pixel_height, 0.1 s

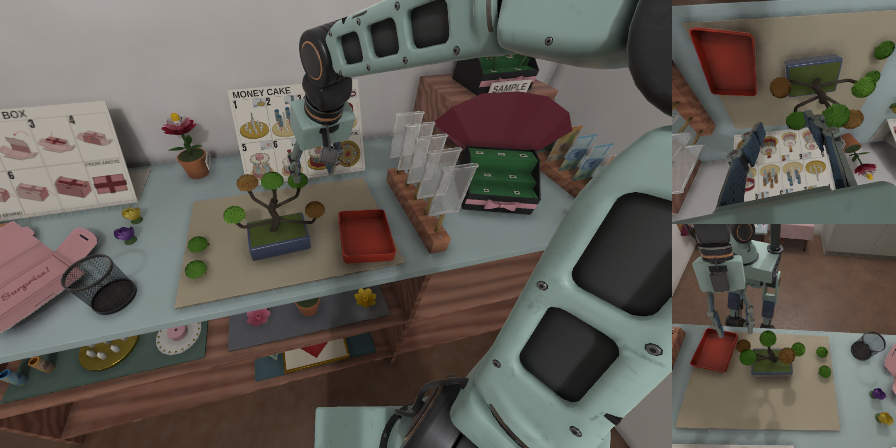R -49 363 521, -16 91 38, -91 1 -41, 69. Camera 618, 0 72 70, 100 0 0

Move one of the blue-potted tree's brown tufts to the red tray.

R312185210500500500494
